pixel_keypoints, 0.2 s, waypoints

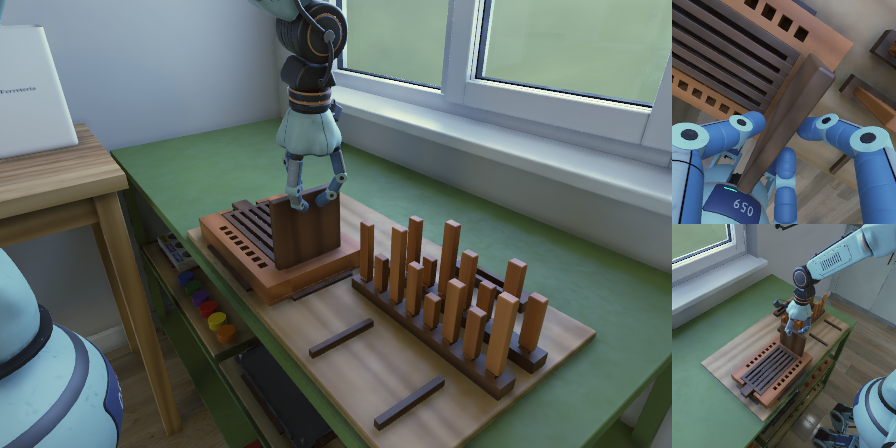R -45 -41 705, -5 83 55, 59 47 -66, 28, tips 0 -26 146, 16 11 145, -16 11 145. Base. Camera 466, -2 -88 -47

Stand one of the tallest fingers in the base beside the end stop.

R473352498462448502480470495t500500500i504502501m494501502
